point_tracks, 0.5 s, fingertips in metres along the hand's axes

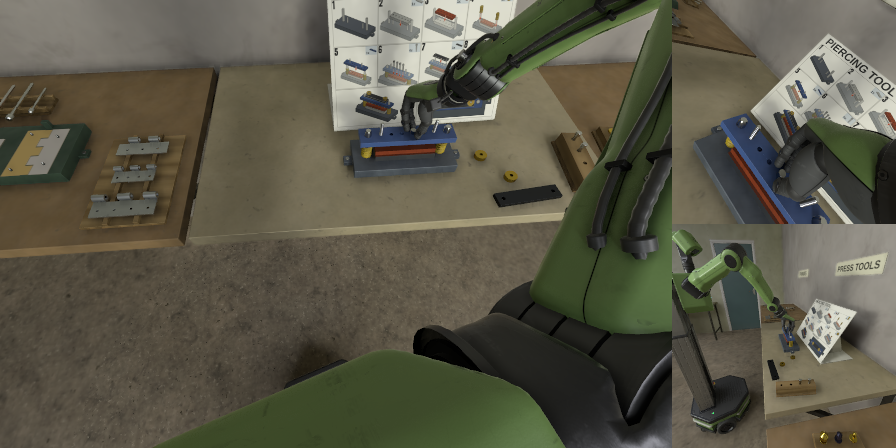R 175 -215 701, 1 51 86, -43 -77 47, 15, tips 14 31 125, 24 60 126, 6 62 126, -10 41 62. Base. Camera 592, 0 -51 -86
0: (425.4, 79.2, 0.598)
1: (417.1, 132.7, 0.692)
2: (408.5, 122.8, 0.709)
3 thumb: (0.014, 0.031, 0.125)
4 index: (0.024, 0.060, 0.126)
5 middle: (0.006, 0.062, 0.126)
6 ring: (-0.010, 0.041, 0.062)
base: (0.000, 0.000, 0.000)

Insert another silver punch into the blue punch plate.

0: (425.5, 79.4, 0.598)
1: (418.1, 133.9, 0.691)
2: (407.7, 121.8, 0.711)
3 thumb: (0.015, 0.028, 0.124)
4 index: (0.024, 0.066, 0.125)
5 middle: (0.007, 0.066, 0.125)
6 ring: (-0.010, 0.040, 0.066)
